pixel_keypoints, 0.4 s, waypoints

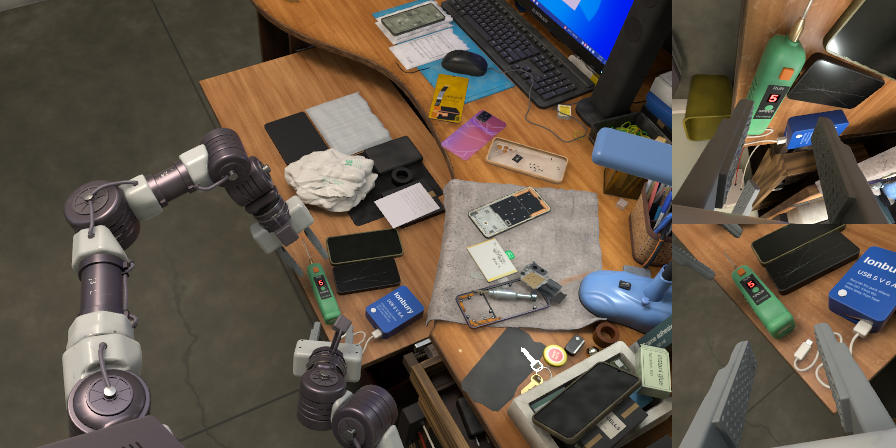R -4 193 1233, 8 -32 94, 100 8 -6, 49. L -46 79 1328, 50 69 52, 82 -57 -2, 49. Camera 1833, 0 -61 -80

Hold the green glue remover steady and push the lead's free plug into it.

R484689533488644533516659526 L467504504502573496470593487
